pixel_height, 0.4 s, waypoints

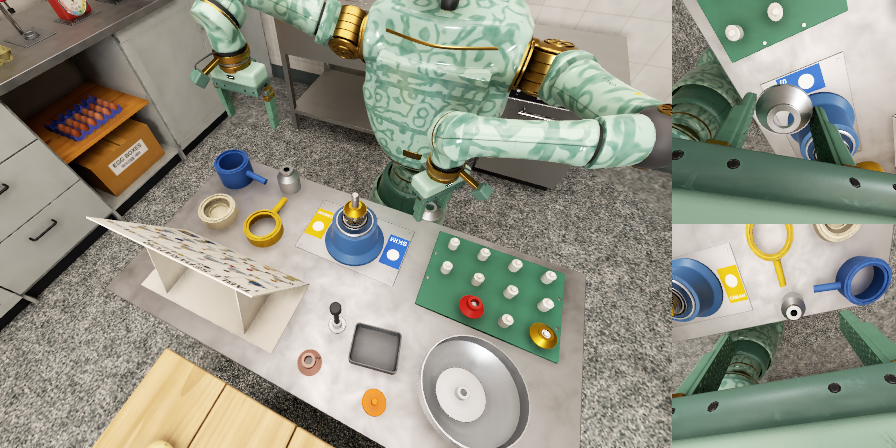R -209 433 607, 1 100 1, -90 1 43, 110. L 192 562 423, 1 100 0, -88 1 -48, 57. Base. Camera 758, -3 82 57, 100 4 0

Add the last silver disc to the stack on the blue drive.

R251115324500500500500 L362188224500500501490
